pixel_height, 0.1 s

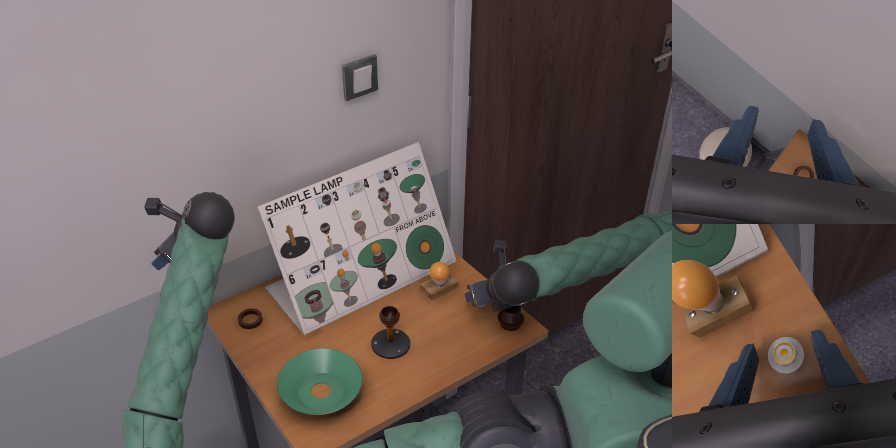R 241 1191 1260, -18 73 66, 96 0 26, 54. L -393 934 1147, -56 71 43, 52 -10 85, 51. Camera 1220, -4 61 79, 100 7 0

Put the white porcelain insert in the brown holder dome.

R482292029500500500460 L168252286
